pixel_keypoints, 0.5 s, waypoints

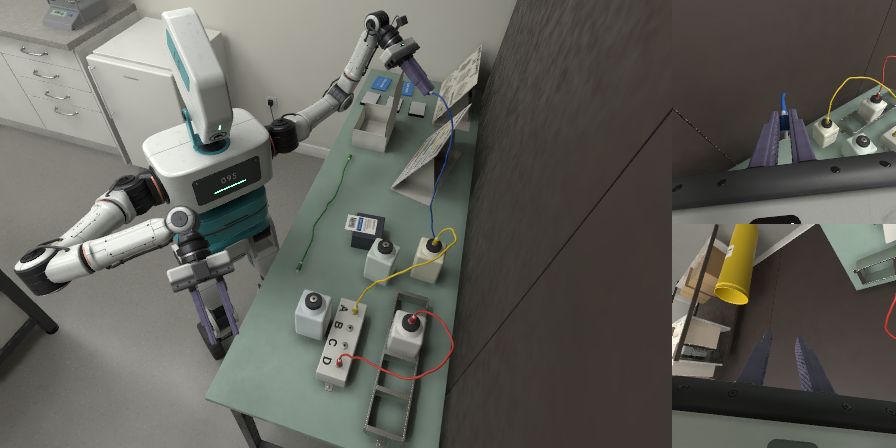R -239 234 852, 36 93 -7, 89 -32 33, 36. L 285 -420 1248, 61 79 2, -67 54 -51, 15. Base. Camera 1217, 5 -65 -76

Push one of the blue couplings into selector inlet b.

R369583500375670500401654500 L566252500588300503592296497 B500500500
